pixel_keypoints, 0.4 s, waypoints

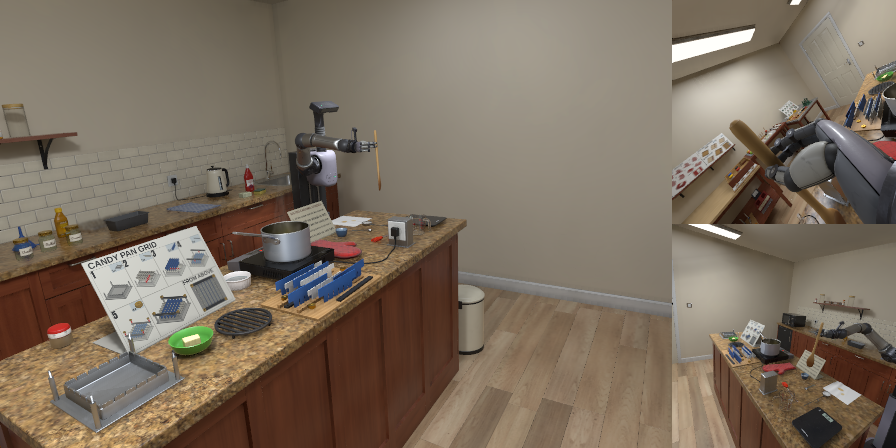R 192 -390 2274, 96 4 -26, -26 26 -93, 10, tips 11 24 104, 22 46 105, 6 47 105, -9 37 46. Base. Camera 657, -8 -96 -26

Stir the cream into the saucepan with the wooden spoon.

R514381500538381497537381503t506529488i496489495m498485491r500500500 B513456491
